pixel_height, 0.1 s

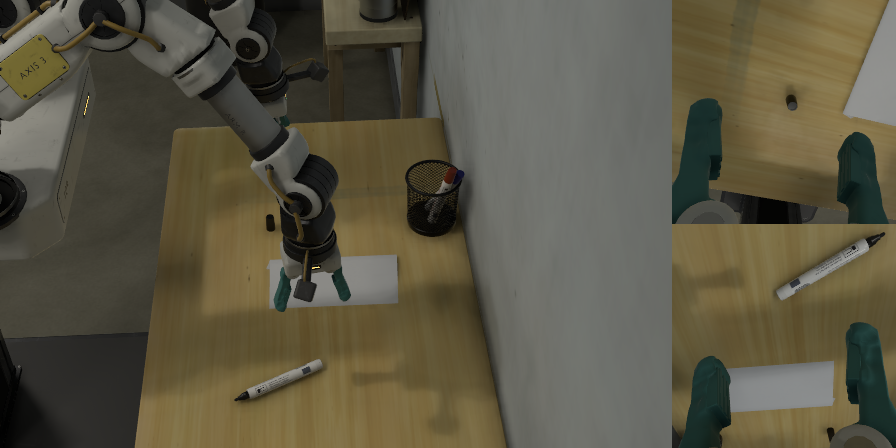R -54 1002 961, -1 100 0, -98 -1 -21, 72. L -109 1000 1313, 17 99 1, 4 0 -100, 72. Camera 1175, -1 67 74, 100 2 0

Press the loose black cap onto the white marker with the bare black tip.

R313308137500555499500 L269158141500500492500
